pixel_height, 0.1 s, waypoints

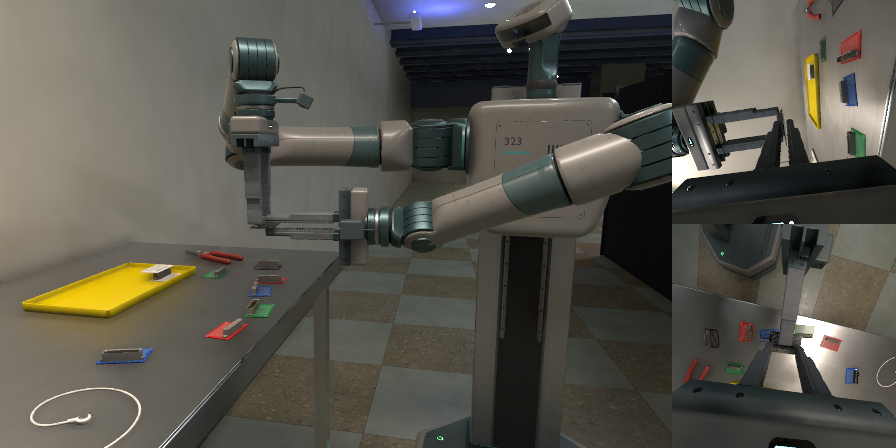R -134 120 807, 0 100 0, -13 0 -99, 43. L -110 138 805, -99 0 12, 0 100 0, 11. Camera 274, 0 17 99, 100 0 0

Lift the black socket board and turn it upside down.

R258214154500500500490 L272224136501500500489
